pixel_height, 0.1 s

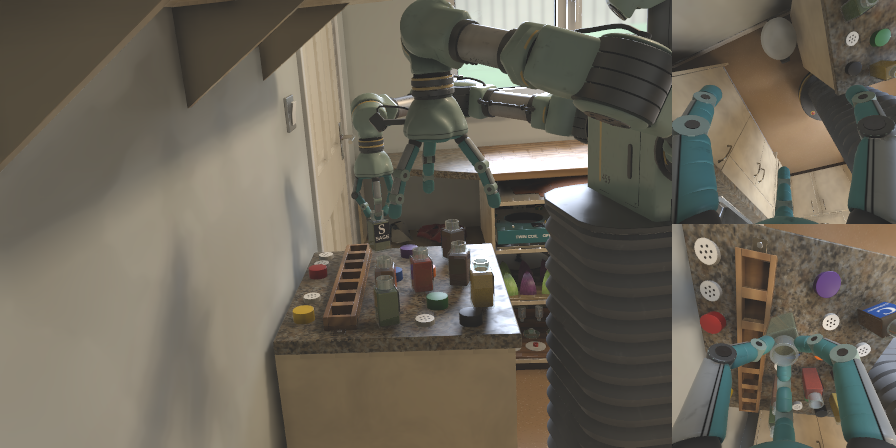R 58 424 1520, 0 100 0, 89 0 -46, 27, tips 0 -21 147, 18 11 146, -19 11 146. L 130 251 945, 0 100 0, -5 0 100, 142, tips 0 82 147, 71 -41 147, -71 -41 147. Base. Camera 568, -3 28 96, 100 10 0

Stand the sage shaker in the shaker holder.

R365206149500441500485t500511495i485491492m515492493 L438197317500500500500 B500500500
